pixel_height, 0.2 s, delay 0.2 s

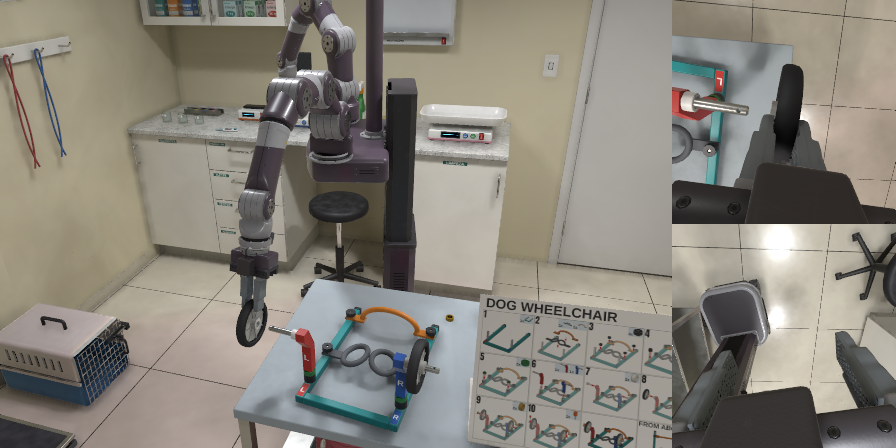R -194 563 2093, 0 100 0, 9 0 100, 94. L -202 683 996, -10 97 -22, -92 0 40, 20. Base. Camera 898, -1 44 90, 100 2 0

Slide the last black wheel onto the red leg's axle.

R290117335500500500500 L251307208499500500481 B500500500
